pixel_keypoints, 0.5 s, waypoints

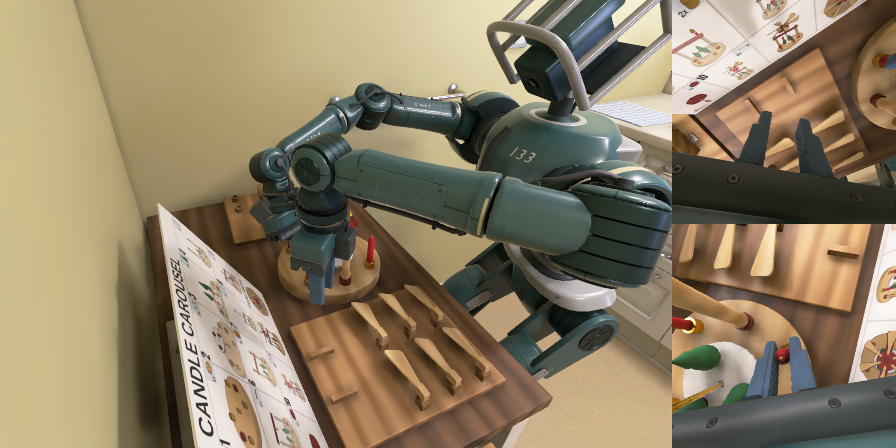R -54 78 779, 35 91 23, -63 42 -66, 13. L -21 98 584, -2 83 55, 34 -51 79, 28. Base. Camera 1388, 2 -83 -55

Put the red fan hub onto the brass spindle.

R449471499478545504464561494 L485495501491579500479610500 B500500500
